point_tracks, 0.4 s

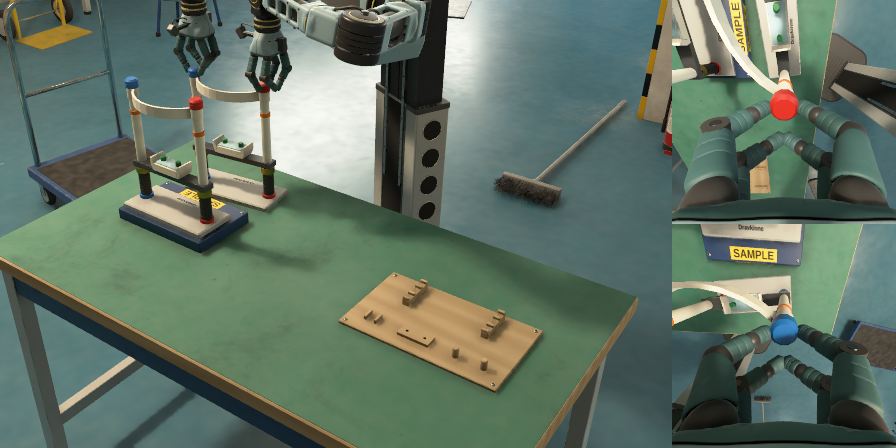R -334 -385 2018, 0 85 52, -85 -28 45, 22, tips 18 -19 130, 19 20 130, -19 5 126, -19 -5 126. L -152 -320 1914, 0 85 52, 59 -42 69, 23, tips 20 19 130, 19 -19 130, -19 -5 125, -19 5 125. Base. Camera 1787, 0 -85 -52
0: (194.0, 17.1, 1.955)
1: (205.0, 67.1, 2.009)
2: (191.5, 63.8, 2.028)
3: (0.018, -0.019, 0.130)
4: (0.019, 0.020, 0.130)
5: (-0.019, 0.005, 0.126)
6: (-0.019, -0.005, 0.126)
10: (267.0, 34.3, 1.851)
11: (275.1, 81.9, 1.928)
12: (263.2, 87.6, 1.899)
13: (0.020, 0.019, 0.130)
14: (0.019, -0.019, 0.130)
15: (-0.019, -0.005, 0.125)
16: (-0.019, 0.005, 0.125)
base: (0.000, 0.000, 0.000)

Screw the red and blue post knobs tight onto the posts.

0: (194.0, 18.4, 1.955)
1: (204.0, 68.0, 2.010)
2: (192.9, 65.1, 2.027)
3: (0.018, -0.020, 0.130)
4: (0.019, 0.021, 0.130)
5: (-0.019, 0.006, 0.126)
6: (-0.019, -0.006, 0.126)
10: (266.4, 35.3, 1.852)
11: (273.8, 83.4, 1.927)
12: (263.6, 88.0, 1.903)
13: (0.020, 0.021, 0.130)
14: (0.019, -0.020, 0.130)
15: (-0.019, -0.006, 0.125)
16: (-0.019, 0.006, 0.125)
